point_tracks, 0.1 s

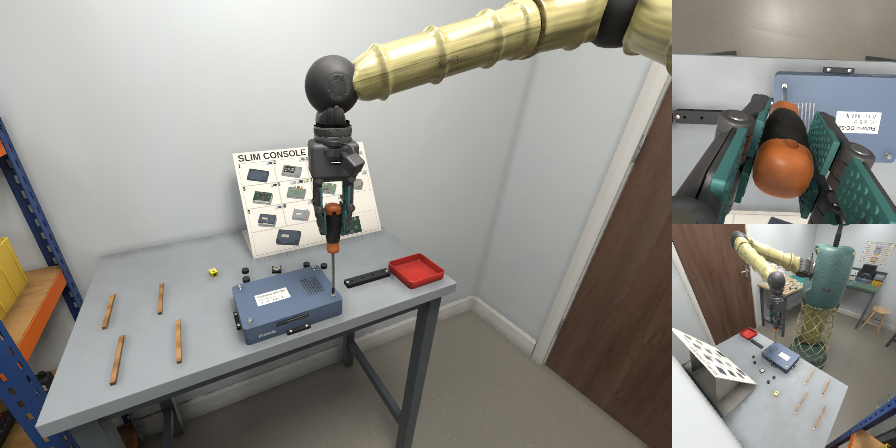R -6 -8 583, 0 90 45, -98 8 -17, 31. Base. Camera 472, 1 -90 -44
0: (331.8, 155.8, 0.529)
1: (345.0, 217.6, 0.587)
2: (318.6, 219.7, 0.579)
base: (0.000, 0.000, 0.000)

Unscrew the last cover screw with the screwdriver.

0: (332.9, 155.4, 0.529)
1: (343.4, 219.5, 0.578)
2: (322.3, 216.9, 0.588)
